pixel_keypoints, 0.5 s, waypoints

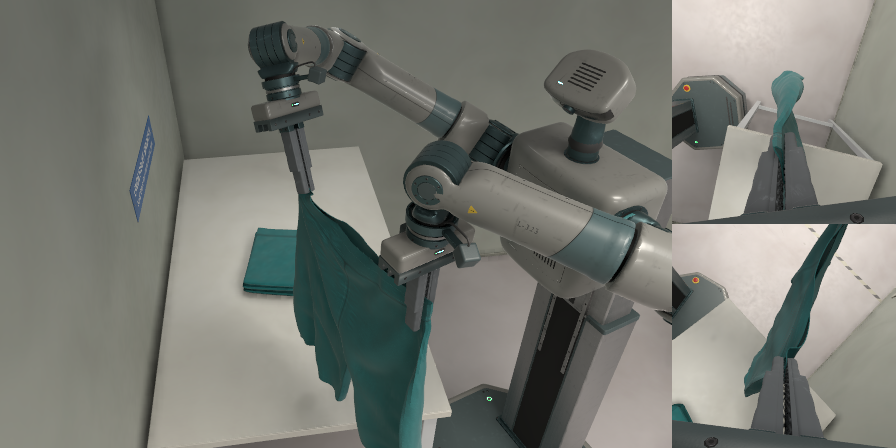R -58 -71 1092, 20 94 27, -68 34 -65, 3. L 123 144 883, -2 79 61, -85 31 -42, 4. Base. Camera 2007, -1 -80 -60

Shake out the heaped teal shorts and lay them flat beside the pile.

R448383456466473472458483463 L625558513607655505618641512 B500500500
